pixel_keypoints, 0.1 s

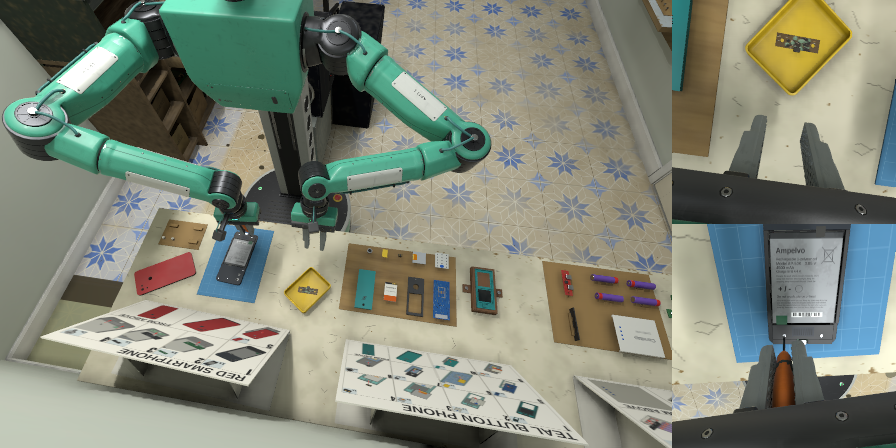R -259 18 985, 3 47 88, -100 -3 5, 15. L -58 55 921, -4 74 67, -99 -14 9, 31. Base. Camera 1751, -2 -48 -88

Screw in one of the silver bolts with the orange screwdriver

R400480516415513513409508516 L478479500469528500487532500 B500500500
